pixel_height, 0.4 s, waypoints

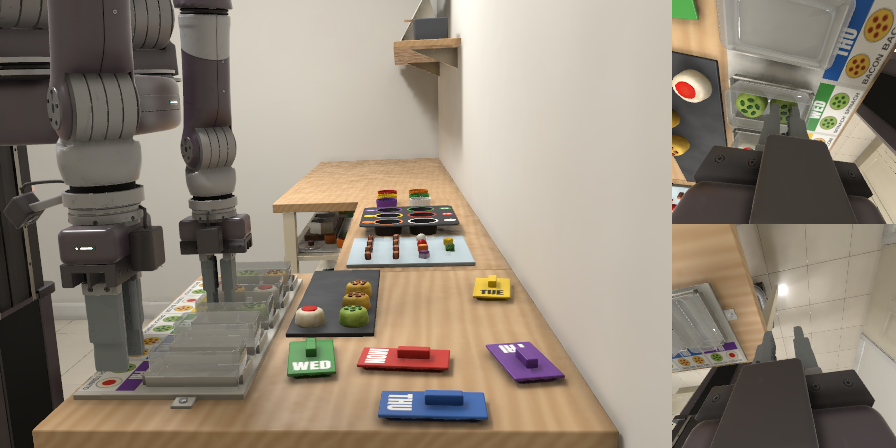R -210 221 600, 0 100 0, -9 0 -100, 28. L -182 284 967, 1 100 0, -100 1 8, 15. Base. Camera 330, -1 18 98, 100 4 0

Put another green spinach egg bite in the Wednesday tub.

R119348109500501500500 L217299043501501500499 B501500500
